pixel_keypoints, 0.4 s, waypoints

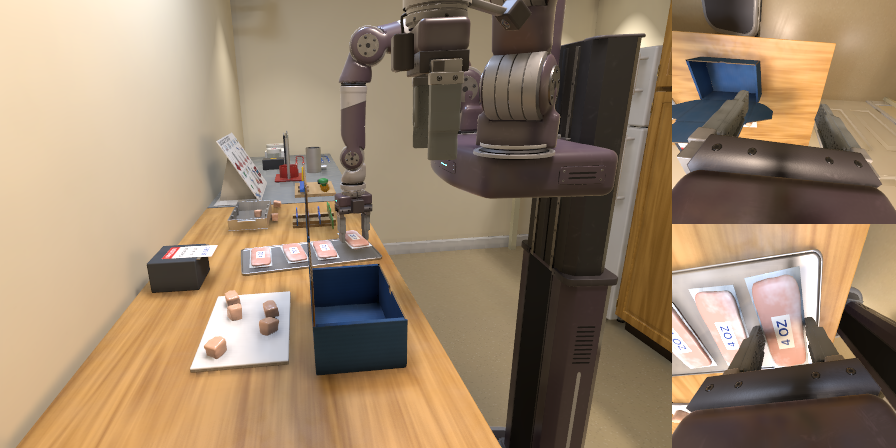R 50 34 1188, 3 96 29, 96 -11 26, 58. L 110 -93 478, 4 96 29, -3 29 -96, 94. Base. Camera 423, -4 -96 -29

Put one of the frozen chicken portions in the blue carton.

R521437418509506420534502420 L599206497607386498587370498
